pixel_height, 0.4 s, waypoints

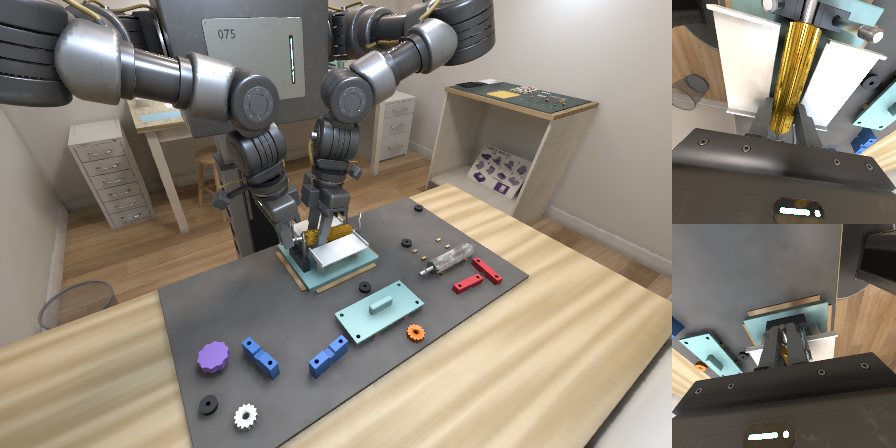R -96 399 482, 13 99 8, -54 0 84, 9. L -35 413 521, -18 98 -11, 53 0 -85, 30. Base. Camera 497, 1 59 80, 100 -1 0

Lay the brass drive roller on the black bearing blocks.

R285239099500500500491 L316233084500500500515 B500500500
